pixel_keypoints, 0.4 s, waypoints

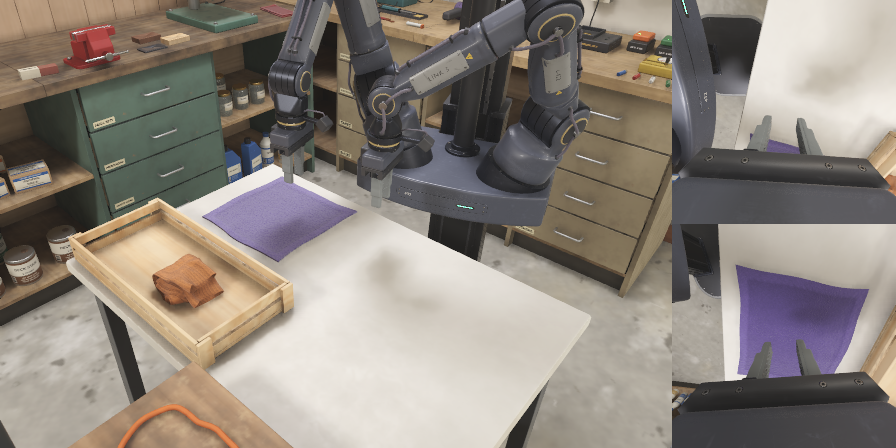R -97 -116 1252, -1 82 57, -46 50 -73, 35. L 96 -58 1170, 0 83 56, -47 50 -73, 35. Base. Camera 1528, 0 -82 -57

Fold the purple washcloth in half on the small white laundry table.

R455351500463416500451431500 L546382500 B458472395
